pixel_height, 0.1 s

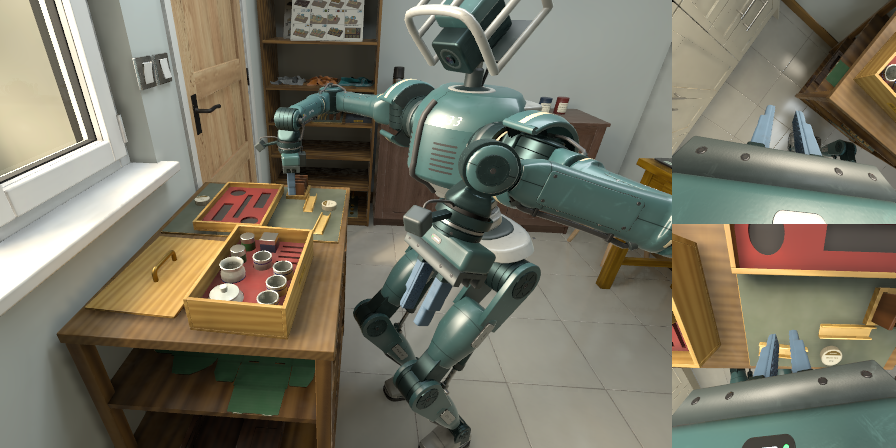R -128 453 1024, 0 100 0, -17 0 99, 16. L 115 347 388, -32 94 -13, -37 1 93, 26. Base. Camera 578, 1 49 87, 100 -1 0

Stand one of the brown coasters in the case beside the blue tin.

R292182125501508500500 L416307232500500500500 B500500500
